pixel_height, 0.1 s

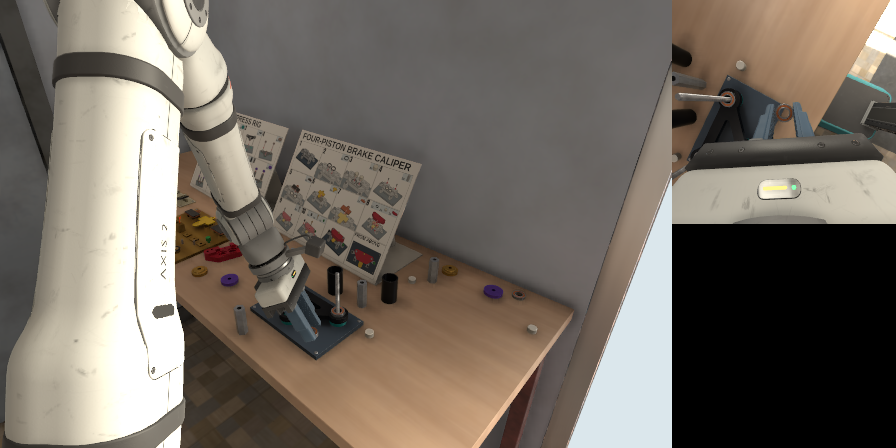R -50 496 555, 41 91 -9, -20 0 -98, 25. Base. Camera 571, -1 47 88, 100 1 0

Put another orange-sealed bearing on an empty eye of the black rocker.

R297303085501482500475 B500500500
